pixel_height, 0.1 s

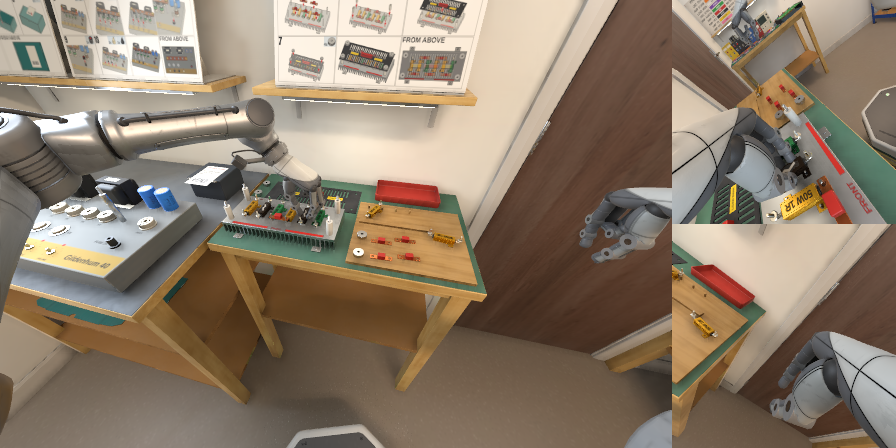R 445 283 266, -1 100 0, 23 0 97, 8, tips 16 33 134, 16 68 136, 7 47 80, -11 43 71. L -82 364 472, 0 100 0, -97 0 23, 11, tips 16 -36 134, 26 -64 135, 7 -63 135, -11 -43 68. Base. Head -5 41. Camera 421, 0 65 76, 100 0 0

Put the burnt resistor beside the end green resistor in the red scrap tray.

R594247138500500500499t500500500i500500500m500500500r500500500 L304210059500500500489t502484495i499507498m500508497r500500498 B500500500
